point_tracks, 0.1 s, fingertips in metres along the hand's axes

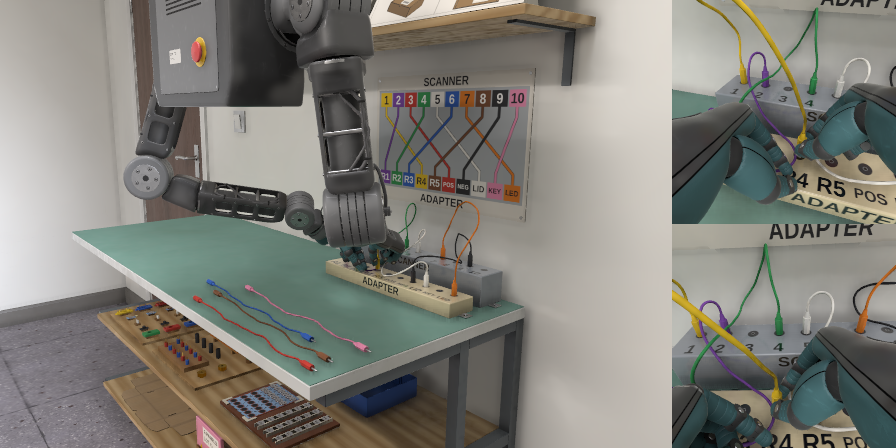R 109 95 1440, -22 70 68, 92 -9 38, 0, tips 15 37 124, 16 58 126, 7 45 63, -10 43 56. L 65 107 1429, 52 85 -4, -37 18 -91, 0, tips 15 -38 124, 16 -56 126, 6 -43 74, -10 -41 66. Base. Camera 444, 0 -98 -20
0: (391.2, 227.8, 1.358)
1: (374.3, 260.5, 1.436)
2: (381.2, 259.7, 1.444)
3 thumb: (0.015, 0.037, 0.124)
4 index: (0.016, 0.058, 0.126)
5 middle: (0.007, 0.045, 0.063)
6 ring: (-0.010, 0.043, 0.056)
10: (335.9, 224.9, 1.434)
11: (359.4, 266.1, 1.420)
12: (362.0, 264.1, 1.438)
13 thumb: (0.015, -0.038, 0.124)
14 index: (0.016, -0.056, 0.126)
15 middle: (0.006, -0.043, 0.074)
16 ring: (-0.010, -0.041, 0.066)
base: (0.000, 0.000, 0.000)

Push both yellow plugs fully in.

0: (390.9, 228.2, 1.358)
1: (374.0, 261.0, 1.437)
2: (380.9, 260.1, 1.444)
3 thumb: (0.015, 0.055, 0.117)
4 index: (0.019, 0.039, 0.119)
10: (335.1, 225.4, 1.442)
11: (358.5, 266.4, 1.427)
12: (361.1, 264.5, 1.446)
15 middle: (0.006, -0.043, 0.075)
16 ring: (-0.010, -0.041, 0.067)
